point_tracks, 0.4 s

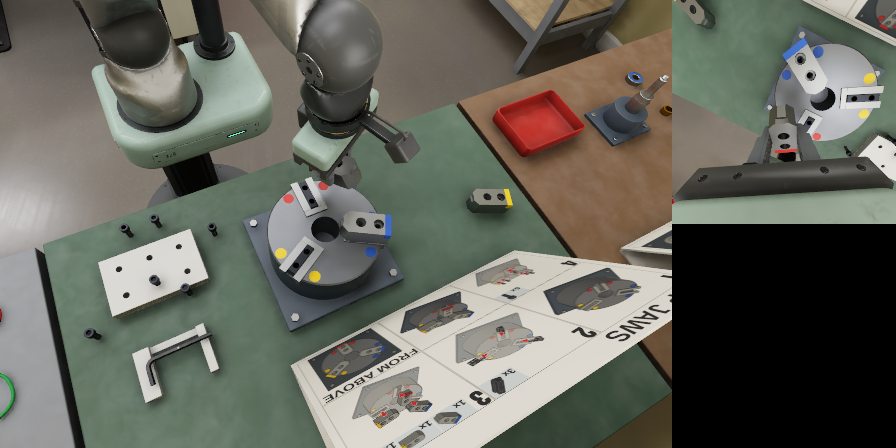R -1 -81 560, -2 33 94, -56 78 -28, 32. Base. Camera 618, 9 -44 -89
0: (335.6, 114.4, 0.447)
1: (344.4, 151.1, 0.568)
2: (323.6, 178.7, 0.553)
base: (0.000, 0.000, 0.000)

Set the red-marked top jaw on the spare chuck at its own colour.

0: (319.0, 165.5, 0.446)
1: (314.0, 176.4, 0.566)
2: (300.9, 182.3, 0.563)
